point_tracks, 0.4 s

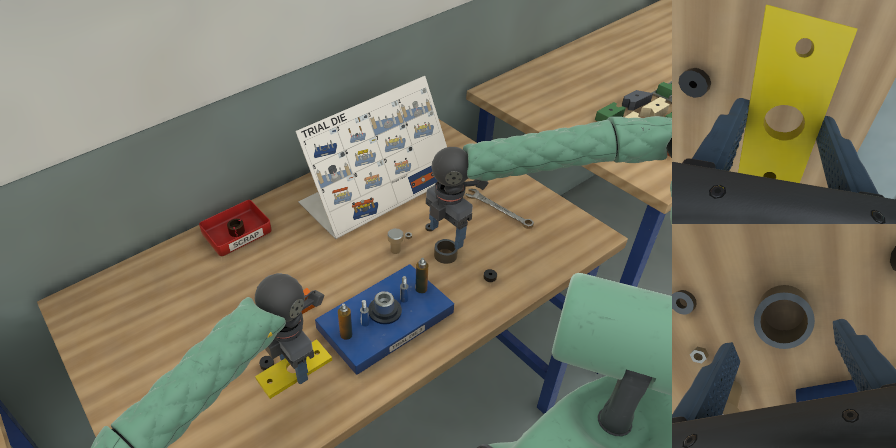R 271 24 1525, 7 73 68, 58 53 -62, 78. L -85 284 1246, 7 73 68, 57 53 -63, 56. Base. Camera 1147, -7 -73 -68
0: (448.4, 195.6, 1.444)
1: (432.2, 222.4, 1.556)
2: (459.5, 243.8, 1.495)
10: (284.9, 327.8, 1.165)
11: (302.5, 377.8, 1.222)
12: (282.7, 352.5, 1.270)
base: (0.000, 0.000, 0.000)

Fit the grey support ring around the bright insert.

0: (448.3, 207.9, 1.471)
1: (432.4, 233.3, 1.583)
2: (459.2, 254.8, 1.522)
10: (284.9, 327.1, 1.164)
11: (301.1, 375.5, 1.224)
12: (283.9, 353.5, 1.265)
